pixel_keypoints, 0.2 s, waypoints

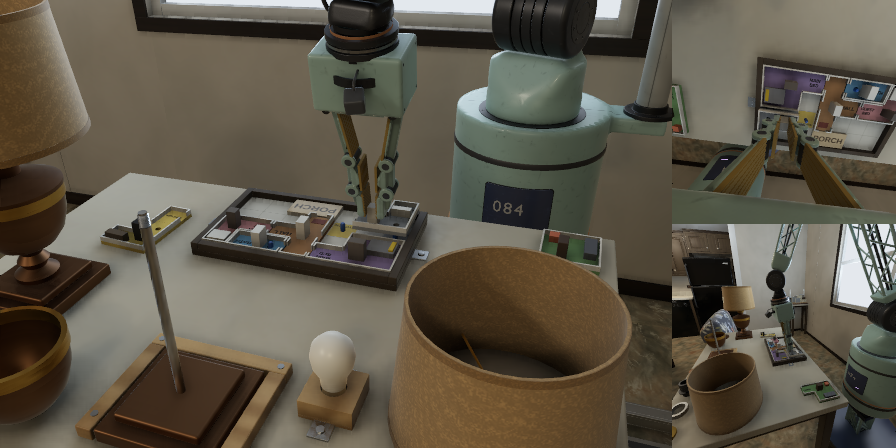R 54 -36 894, 9 77 64, -94 -14 31, 15. Camera 492, -3 -87 -50

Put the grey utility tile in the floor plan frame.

R530366503541471505527469500
